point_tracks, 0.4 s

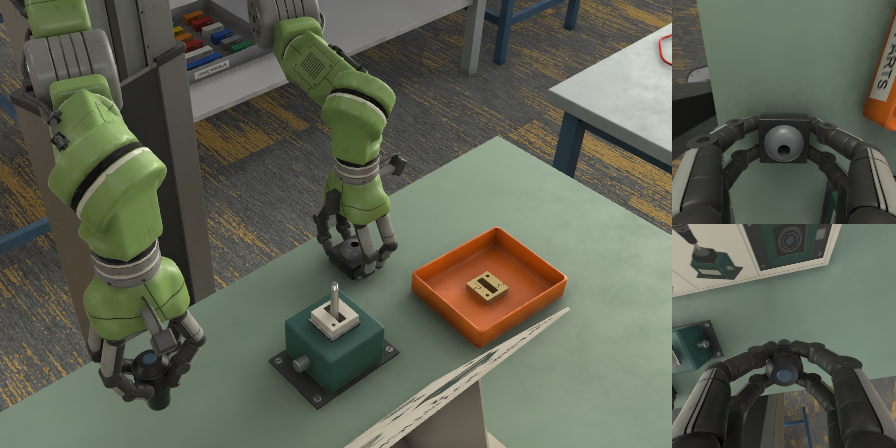R -189 152 842, 0 76 65, -85 34 -39, 12, tips 19 -14 145, 18 15 145, -18 14 145, -18 -13 145. L 27 44 1185, 0 76 65, 65 50 -58, 48, tips 18 32 146, 18 -32 146, -18 -32 146, -18 32 146. Base. Camera 827, 0 -76 -65
0: (133.0, 288.0, 0.764)
1: (166.2, 363.7, 0.849)
2: (136.8, 376.4, 0.836)
3: (0.019, -0.014, 0.145)
4: (0.018, 0.015, 0.145)
5: (-0.018, 0.014, 0.145)
6: (-0.018, -0.013, 0.145)
10: (355.0, 188.3, 1.107)
11: (369.0, 265.6, 1.166)
12: (338.2, 241.1, 1.205)
13: (0.018, 0.032, 0.146)
14: (0.018, -0.032, 0.146)
15: (-0.018, -0.032, 0.146)
16: (-0.018, 0.032, 0.146)
base: (0.000, 0.000, 0.000)

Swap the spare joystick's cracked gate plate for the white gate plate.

0: (132.8, 287.8, 0.764)
1: (160.6, 365.9, 0.846)
2: (142.4, 373.8, 0.838)
3: (0.016, 0.007, 0.135)
4: (0.026, -0.015, 0.129)
5: (-0.010, -0.014, 0.130)
6: (-0.010, 0.014, 0.130)
10: (355.6, 171.0, 1.087)
11: (366.0, 247.6, 1.150)
12: (342.0, 228.9, 1.180)
13: (0.018, -0.005, 0.130)
14: (0.018, 0.017, 0.120)
15: (-0.018, 0.018, 0.120)
16: (-0.018, -0.018, 0.120)
